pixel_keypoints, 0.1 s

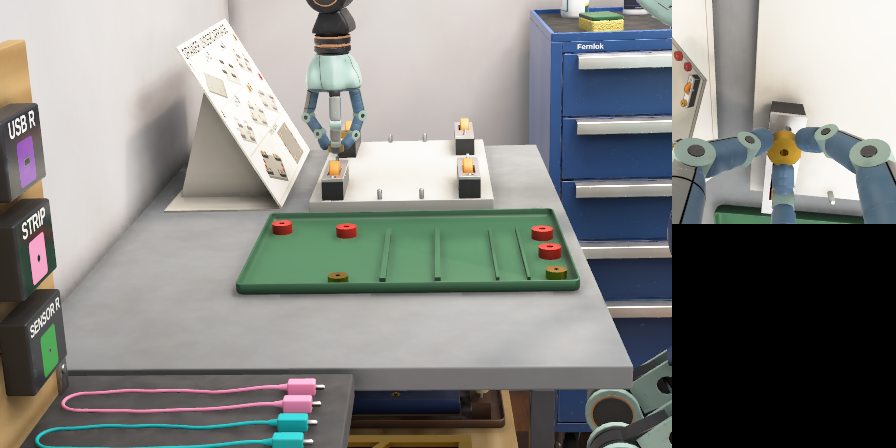R -1 -135 1860, 3 96 29, 88 11 -46, 21, tips 0 -18 146, 16 9 146, -17 9 146. Base. Camera 1238, -4 -96 -28

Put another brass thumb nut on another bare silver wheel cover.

R497273502493379500507381504t500510496i489493494m511493494 B500500500
